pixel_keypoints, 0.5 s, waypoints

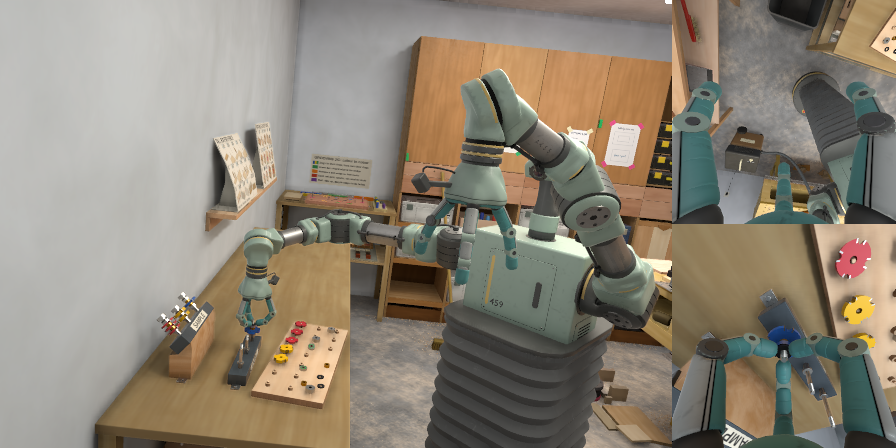R -239 289 1499, -10 97 22, 48 24 -84, 16, tips 0 -17 132, 14 7 132, -14 7 132. L 197 56 800, -10 97 22, -69 -23 69, 142, tips 0 82 147, 71 -41 147, -71 -41 147. Base. Camera 711, 10 -97 -22

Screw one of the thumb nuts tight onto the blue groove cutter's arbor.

R419590500413644504419654496t500494500i507505500m494504500 L640437500584532500675576500 B500500500
